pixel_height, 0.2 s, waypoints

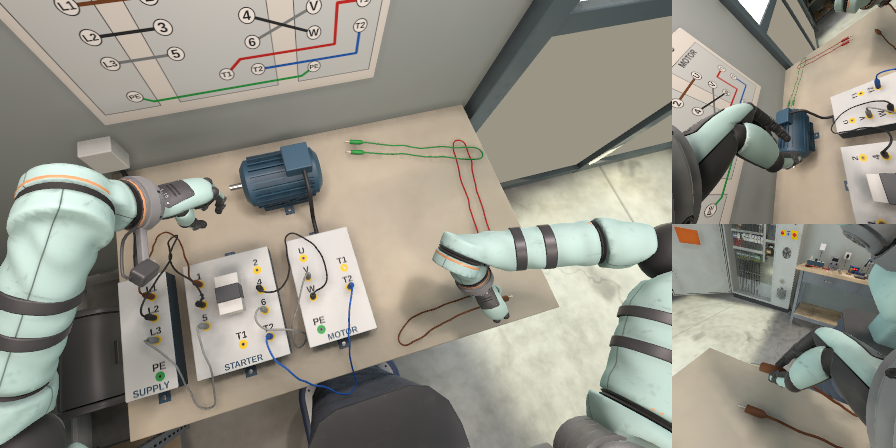R 378 667 72, 56 82 15, 25 1 -97, 1, tips 13 29 104, 13 48 105, 6 38 52. L -167 483 180, 0 100 0, -67 0 -74, 10, tips 13 -23 104, 13 -55 106, 6 -37 62. Base. Camera 781, 6 94 33, 100 -6 0

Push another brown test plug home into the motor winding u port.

R497289198496527529499t503528486i505473485m500500500 L209215297501500501501t500500500i500500500m500500500 B500501500
